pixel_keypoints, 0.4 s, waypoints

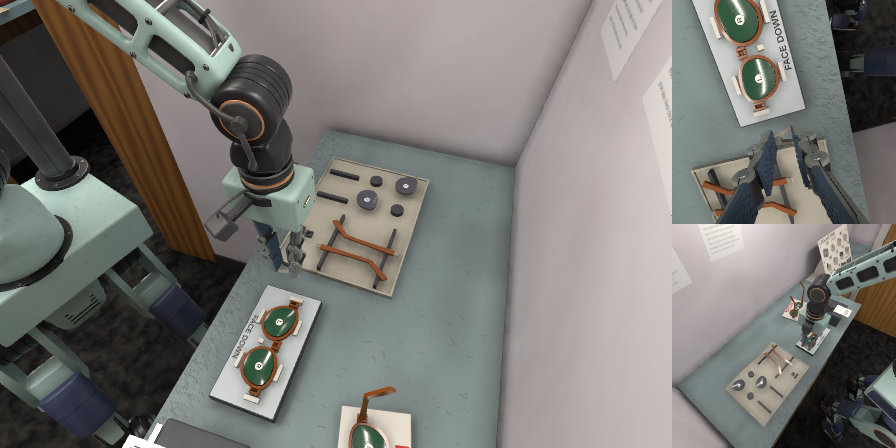R -79 57 595, 1 64 77, -94 -26 23, 21. Camera 1460, -1 -64 -77

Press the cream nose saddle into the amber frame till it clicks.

R418562394443637413423627410
